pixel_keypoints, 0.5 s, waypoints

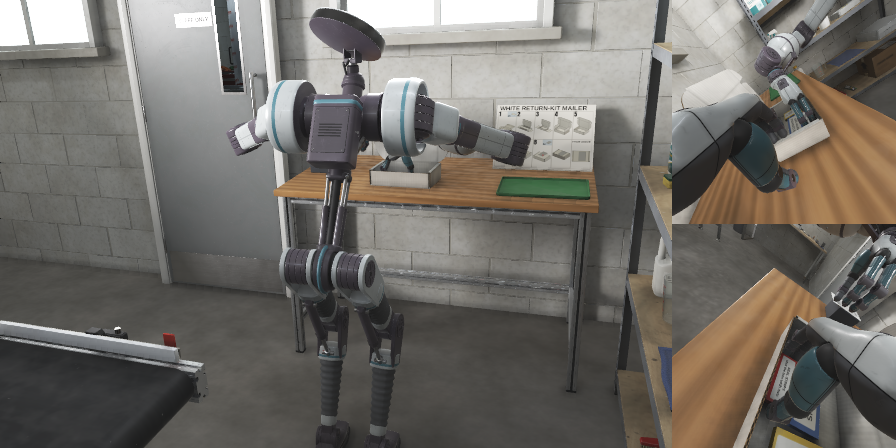R 264 -189 2576, 3 94 33, -92 -11 39, 90, tips 21 4 153, 30 113 154, 5 114 155. L 81 -329 2676, 30 93 21, -88 18 44, 61, tips 21 -17 153, 30 -98 154, 5 -99 154. Base. Camera 1519, -5 -94 -33

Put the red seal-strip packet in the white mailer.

R561391499574434499547431500t500498500i500502500m500501500 L509349500508392501526384498t500500500i500500500m500500500 B500500500
